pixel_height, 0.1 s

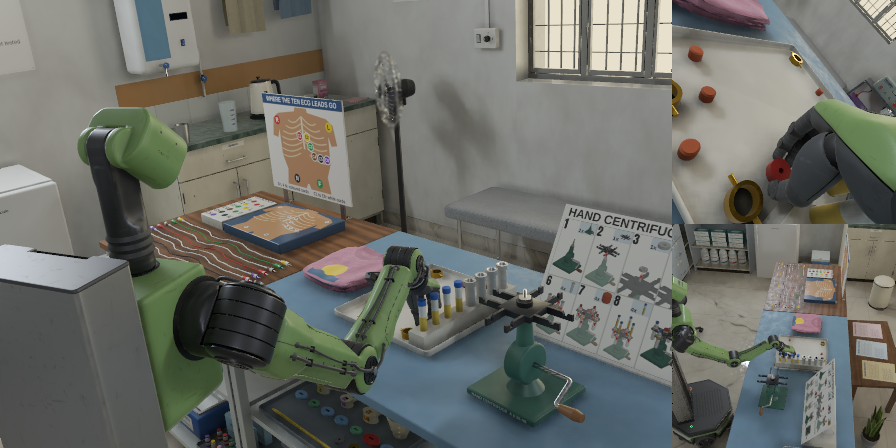R 130 770 1433, 8 100 -3, 41 0 91, 23, tips 15 26 124, 24 63 126, 7 64 126, -10 40 64. Base. Camera 791, -3 33 94, 100 10 0

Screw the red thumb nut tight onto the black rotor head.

R423321020500500500485t501509498i499494498m500496498r500500497 B500500500
